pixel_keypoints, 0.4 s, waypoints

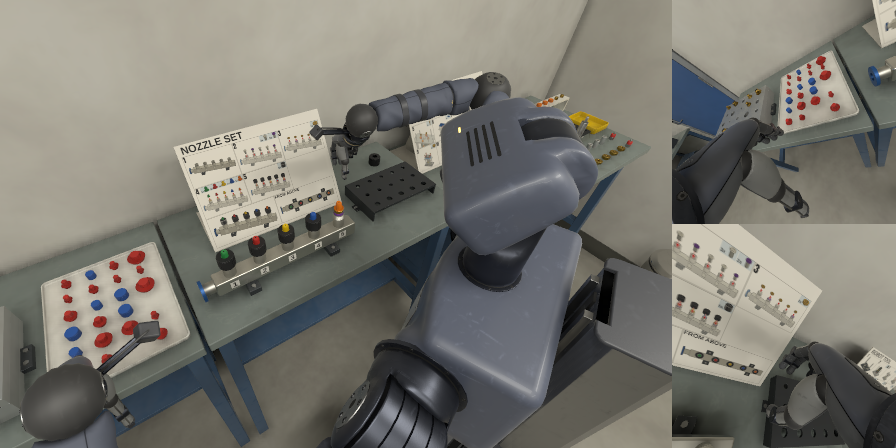R 14 -160 1001, -1 72 69, -26 -67 69, 56, tips 15 12 124, 24 82 125, 6 83 126, -10 40 66, -21 39 59. L -366 276 561, -1 71 70, 83 40 -40, 96, tips 15 12 123, 21 -106 124, 4 -106 125, -13 -107 122, -28 -104 102. Base. Camera 761, 1 -71 -70

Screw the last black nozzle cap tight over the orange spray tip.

R519339576526404572509385567t500500500i501500500m500500500r500500500l500500499 L231708500292790500251726500 B500500500
